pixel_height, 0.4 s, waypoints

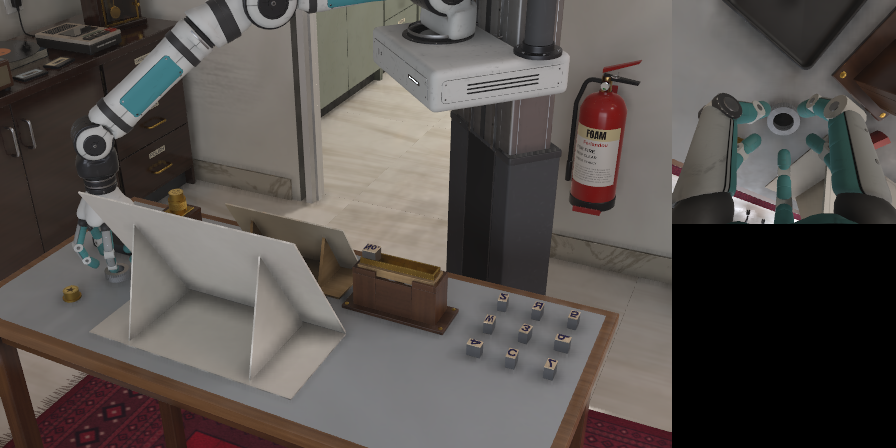R -464 833 1404, 0 100 0, 72 0 -69, 60, tips 0 -39 146, 37 -12 146, 22 30 146, -22 31 146, -37 -12 146. Base. Camera 880, -2 48 88, 100 3 0

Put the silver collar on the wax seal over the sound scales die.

R116268018500500500485t500510501i491503501m497494501r504494501l509503501 B500500500
